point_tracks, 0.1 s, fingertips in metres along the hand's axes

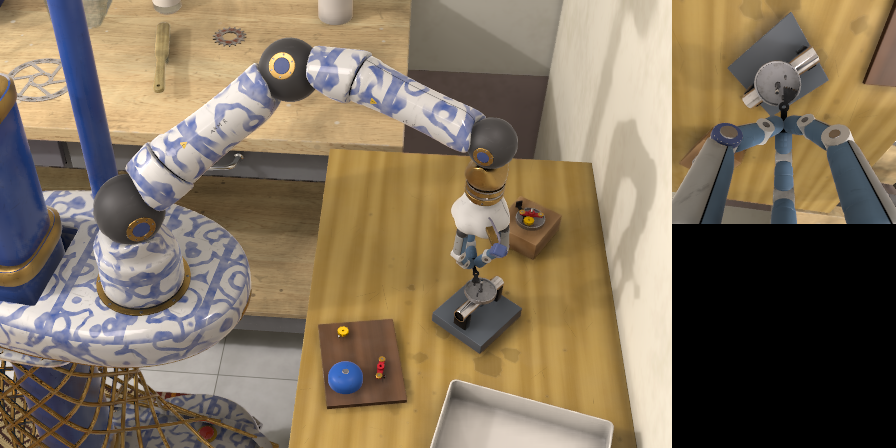R 226 57 1567, 0 69 72, -94 -24 23, 2, tips 0 -9 146, 7 4 146, -8 4 146. Base. Camera 2143, 0 -71 -71
0: (480.8, 205.8, 1.480)
1: (479.1, 259.1, 1.564)
2: (466.0, 255.7, 1.569)
3 thumb: (0.000, -0.009, 0.146)
4 index: (0.007, 0.004, 0.146)
5 middle: (-0.008, 0.004, 0.146)
base: (0.000, 0.000, 0.000)

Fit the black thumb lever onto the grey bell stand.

0: (479.4, 211.4, 1.489)
1: (477.6, 263.7, 1.573)
2: (465.8, 260.8, 1.577)
3 thumb: (0.000, -0.003, 0.142)
4 index: (-0.002, 0.002, 0.141)
5 middle: (0.002, -0.001, 0.140)
